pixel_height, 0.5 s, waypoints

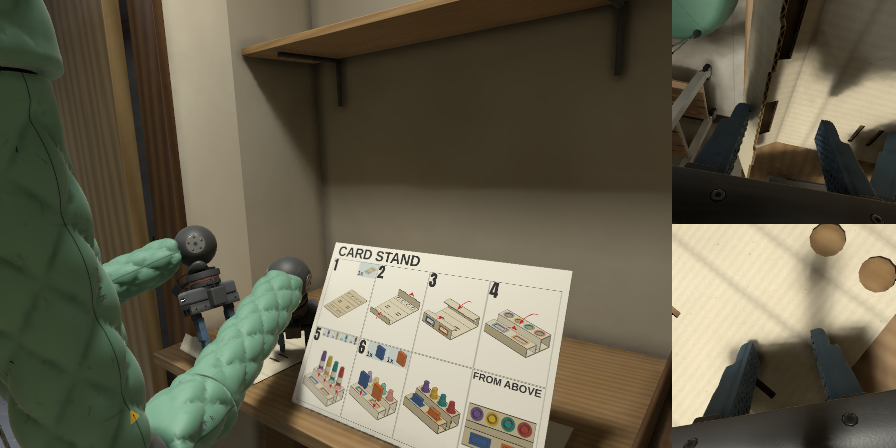R -116 447 993, -4 88 48, 100 0 9, 45. L -258 403 920, 23 94 -25, 69 2 72, 55. Base. Camera 464, -1 18 98, 100 6 0

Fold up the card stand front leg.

R294350003498499500499 L224359023502501499499 B499500500
